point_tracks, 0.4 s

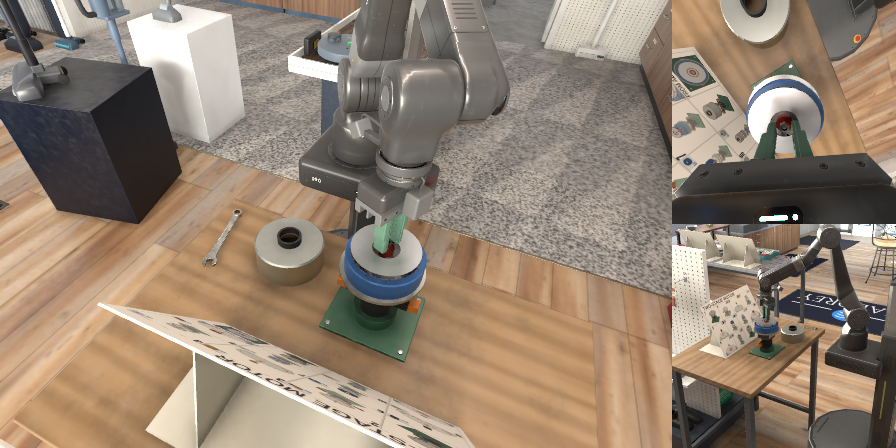R 78 22 578, -4 72 69, 75 -43 50, 21. Base. Camera 614, 4 -72 -69
0: (400.0, 172.6, 0.495)
1: (377.7, 244.1, 0.568)
2: (396.4, 231.8, 0.588)
base: (0.000, 0.000, 0.000)

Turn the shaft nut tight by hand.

0: (400.6, 172.9, 0.495)
1: (390.3, 247.9, 0.563)
2: (385.3, 228.2, 0.592)
